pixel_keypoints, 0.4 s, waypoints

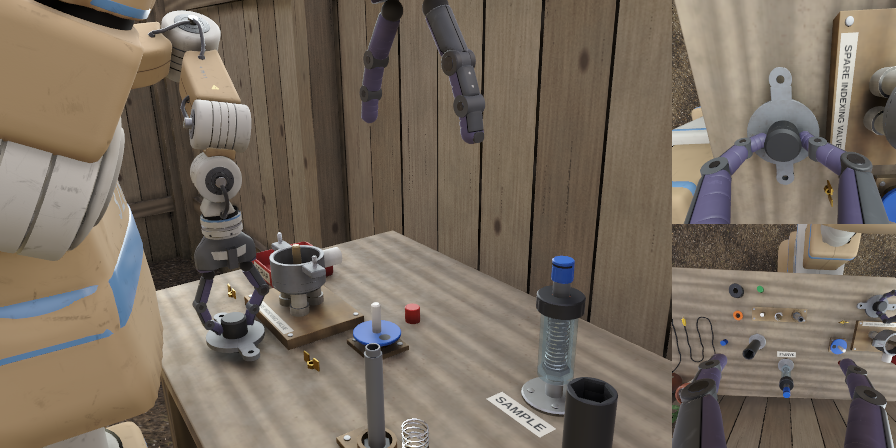R 69 -95 511, 6 94 32, -49 -25 84, 126, tips 0 -74 146, 0 74 147. L -160 153 912, 6 94 33, 87 -21 44, 32, tips 0 24 145, 0 -25 146. Base. Camera 1296, -6 -94 -33

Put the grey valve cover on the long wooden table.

R574128501 L389546503410646499387656506t500470486i500544476 B500499500
